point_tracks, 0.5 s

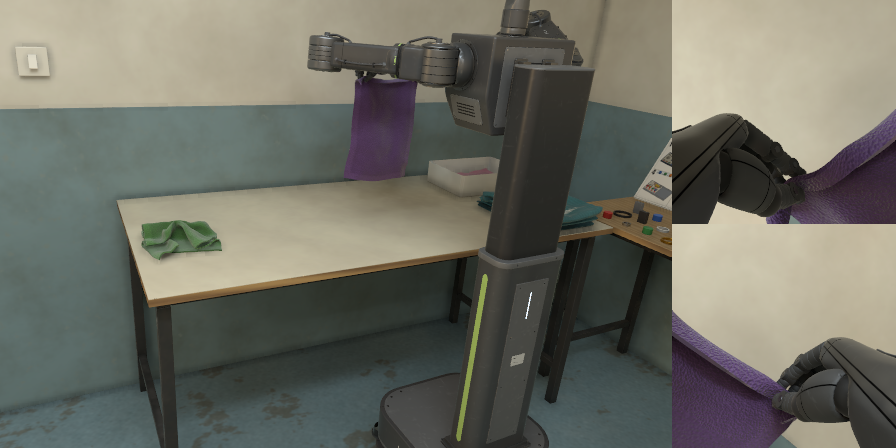R 275 -504 1957, -35 47 81, -30 -88 37, 2, tips 13 47 102, 17 61 106, 3 61 105, -11 55 102, -23 57 92. L 99 -496 1879, -35 47 81, 30 88 -38, 0, tips 13 -30 105, 23 -41 105, 3 -43 106, -11 -38 102, -23 -40 91. Base. Camera 658, 6 -93 -36
0: (430.1, 55.1, 1.860)
1: (414.5, 81.8, 1.953)
2: (412.3, 77.0, 1.961)
3: (0.013, 0.047, 0.102)
4: (0.017, 0.061, 0.106)
5: (0.003, 0.061, 0.105)
6: (-0.011, 0.055, 0.102)
7: (-0.023, 0.057, 0.092)
10: (379.1, 50.0, 1.782)
11: (365.4, 78.0, 1.876)
12: (363.5, 73.4, 1.883)
13: (0.013, -0.030, 0.105)
14: (0.023, -0.041, 0.105)
15: (0.003, -0.043, 0.106)
16: (-0.011, -0.038, 0.102)
17: (-0.023, -0.040, 0.091)
base: (0.000, 0.000, 0.000)

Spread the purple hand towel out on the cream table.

0: (429.8, 55.0, 1.859)
1: (414.1, 81.6, 1.953)
2: (412.1, 77.1, 1.960)
3: (0.015, 0.060, 0.095)
4: (0.017, 0.049, 0.102)
5: (0.003, 0.056, 0.103)
6: (-0.011, 0.056, 0.102)
10: (378.7, 50.0, 1.781)
11: (365.1, 78.0, 1.875)
12: (363.2, 73.4, 1.882)
13: (0.015, -0.055, 0.094)
14: (0.017, -0.030, 0.100)
15: (0.004, -0.036, 0.102)
16: (-0.011, -0.039, 0.102)
base: (0.000, 0.001, 0.000)
